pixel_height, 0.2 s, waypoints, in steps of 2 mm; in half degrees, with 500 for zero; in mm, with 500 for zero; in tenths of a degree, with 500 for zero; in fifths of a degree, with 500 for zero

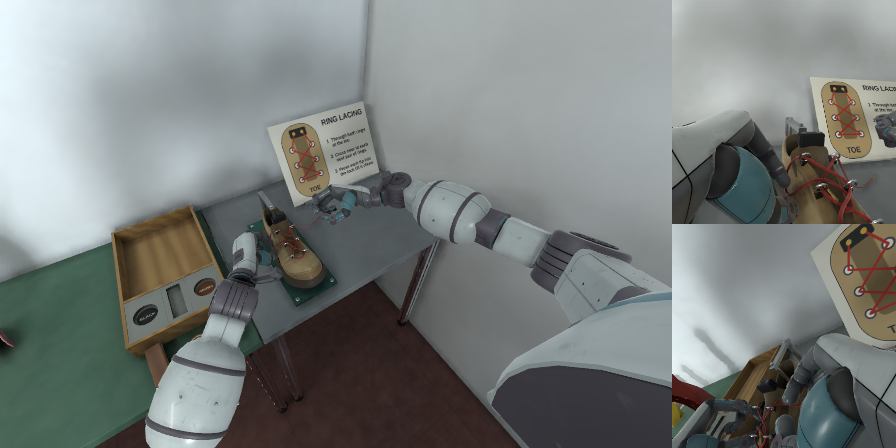R -51 571 593, -71 31 -64, -66 4 75, 5, tips 24 40 133, 27 77 135, 9 54 93. L -191 629 523, 32 71 63, 56 40 -73, 4, tips 21 -41 153, 24 -76 155, 9 -54 93. Base. Head -23 45. Camera 1537, 0 71 70, 100 0 0

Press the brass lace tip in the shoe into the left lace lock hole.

R318216483500500500501t500500500m500500500 L270247454500500500501t500500500i500500500m500500500 B500500500 E501500
